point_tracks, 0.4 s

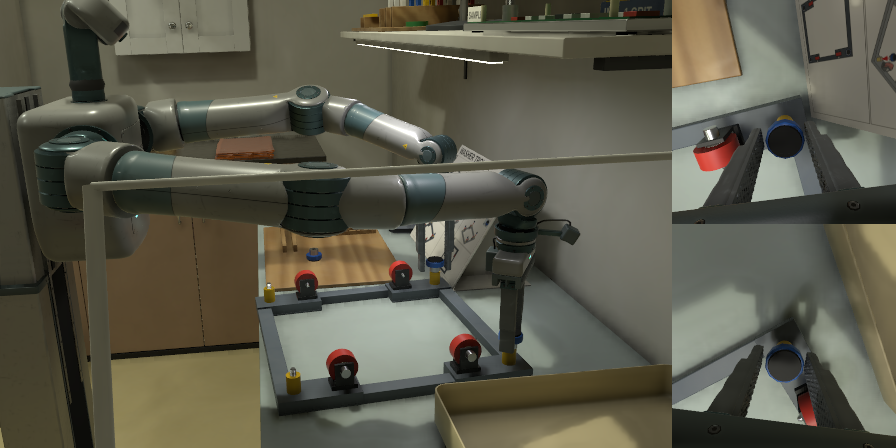R 302 197 1122, 3 96 29, -43 27 -86, 49. L 225 93 1478, 3 96 29, 100 -5 8, 49. Base. Camera 594, -3 -96 -29
0: (512.9, 271.9, 1.087)
1: (513.2, 328.4, 1.152)
2: (505.3, 345.4, 1.092)
10: (434.4, 213.0, 1.443)
11: (448.4, 262.8, 1.481)
12: (418.7, 264.6, 1.475)
base: (0.000, 0.000, 0.000)

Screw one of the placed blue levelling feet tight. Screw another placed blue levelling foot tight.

0: (513.0, 271.7, 1.087)
1: (503.1, 327.6, 1.155)
2: (515.8, 345.9, 1.089)
10: (434.6, 213.0, 1.444)
11: (444.8, 260.3, 1.497)
12: (422.3, 266.9, 1.460)
